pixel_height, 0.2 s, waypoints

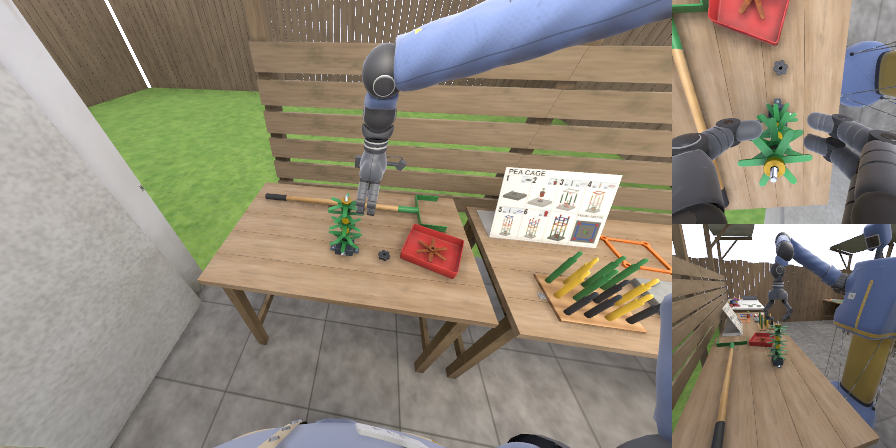R 100 434 552, 0 100 -2, -27 -2 -96, 52, tips 0 -38 161, 15 37 163, -15 36 164. Base. Head 1 43. Camera 688, 0 68 73, 100 0 0

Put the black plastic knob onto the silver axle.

R376215213500488500501t500500500i500500500m500500500 B500500500 E499500
